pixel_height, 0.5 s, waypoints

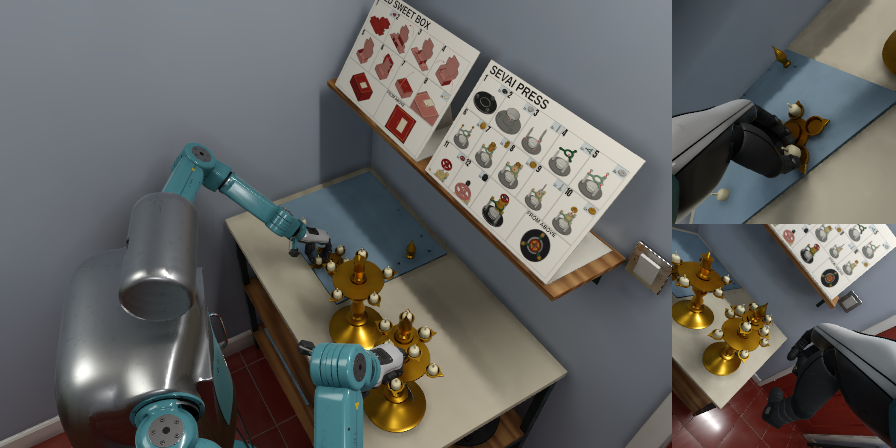R 71 929 515, 0 100 0, 77 0 64, 31, tips 16 15 107, 16 78 107, 6 43 74. L -63 1304 1152, 0 100 -1, -88 0 -47, 14, tips 15 -32 125, 24 -62 125, 6 -60 126. Base. Camera 1347, 0 71 71, 100 1 0

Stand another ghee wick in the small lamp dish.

R378384417500500500499t500500500i500500500m500500500 L317260033500500500486t499495498i500501499m500505498 B500500500
